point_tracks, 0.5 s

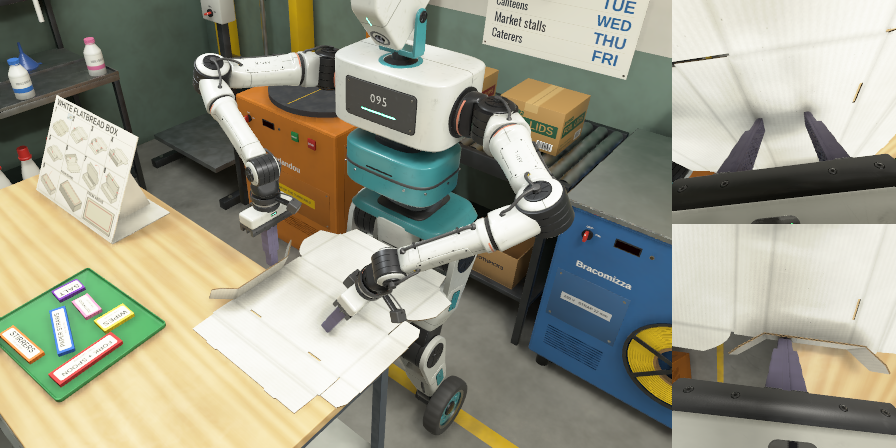R -158 89 1423, 1 81 59, -69 44 -58, 0. L 7 210 1306, -36 49 79, -67 45 -59, 66. Base. Camera 1784, -2 -80 -59
0: (267.0, 219.8, 1.352)
1: (274.1, 257.2, 1.429)
2: (268.0, 261.1, 1.417)
10: (359.1, 294.7, 1.212)
11: (325.2, 326.2, 1.281)
12: (350.5, 305.5, 1.332)
base: (0.000, 0.000, 0.000)

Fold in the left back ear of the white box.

0: (271.1, 209.9, 1.411)
1: (277.8, 246.2, 1.488)
2: (271.9, 249.8, 1.477)
10: (359.5, 299.7, 1.222)
11: (326.9, 330.9, 1.293)
12: (352.2, 309.9, 1.343)
